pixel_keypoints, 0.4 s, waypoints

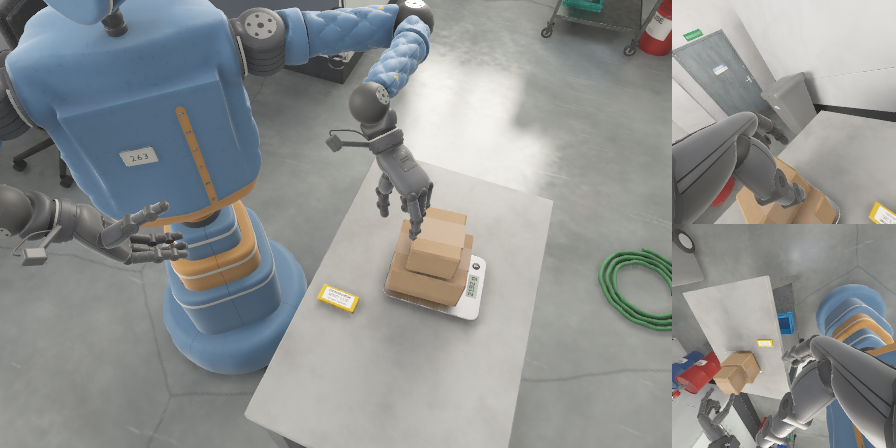R -267 12 708, 94 -25 24, -5 61 79, 96, tips 17 -13 122, 29 102 125, 6 107 125, -18 107 121. L 121 -7 821, 3 76 65, -67 -46 58, 41, tips 17 -7 124, 27 -86 125, 6 -44 75, -13 -41 67. Camera 940, 0 -57 -82

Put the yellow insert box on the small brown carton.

R255538500t500500500i500504498m500500500r500499500 L520473573525526571535553568t499499500i500502500m500500500r500501500
